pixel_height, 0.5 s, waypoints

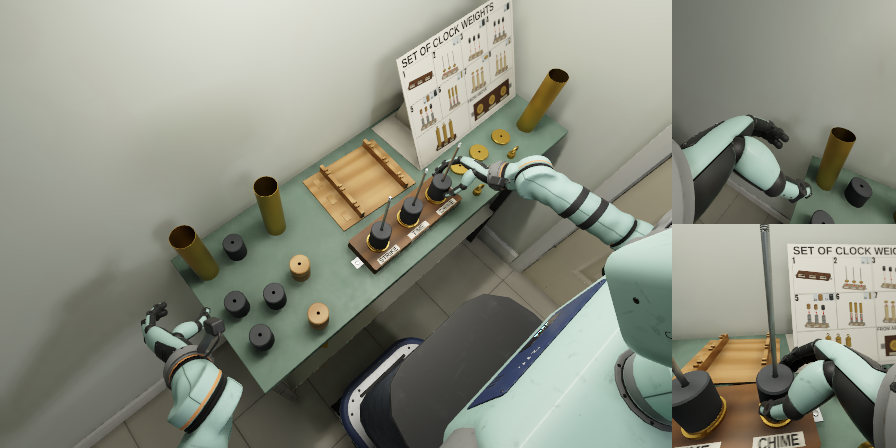R 271 780 512, -68 71 -18, -25 0 97, 44, tips 13 9 105, 20 66 106, 5 66 106. L -240 646 165, 4 68 73, 100 -1 -4, 59, tips 13 -4 105, 20 -75 105, 5 -75 106. Base. Camera 866, 2 89 46, 100 -2 0

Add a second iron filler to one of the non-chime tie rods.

R453171112500500500515t500494500i500509499m500509499 L220310113496513501499t500500500i500499500m500499500 B500499500
